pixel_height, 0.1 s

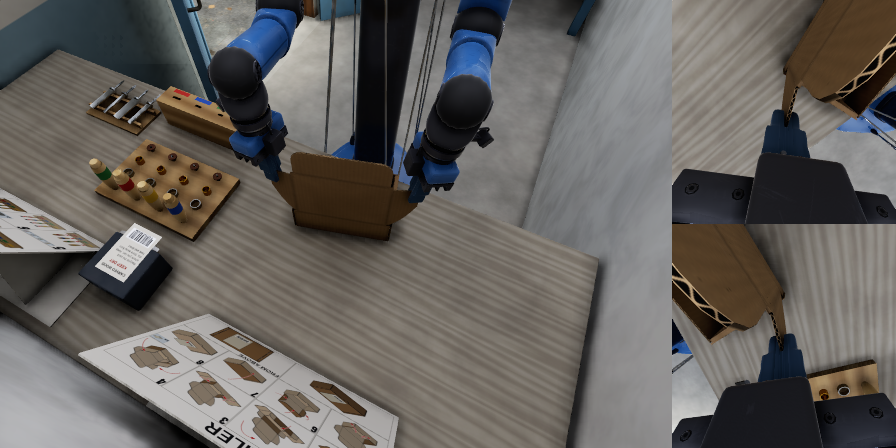R -132 601 476, 12 99 -7, -54 0 -84, 2. L 146 600 421, -14 99 -2, -18 0 98, 2. Base. Camera 770, -1 86 51, 100 1 0

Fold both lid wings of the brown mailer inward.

R278167169500538500498 L411187170500462500498 B500500500
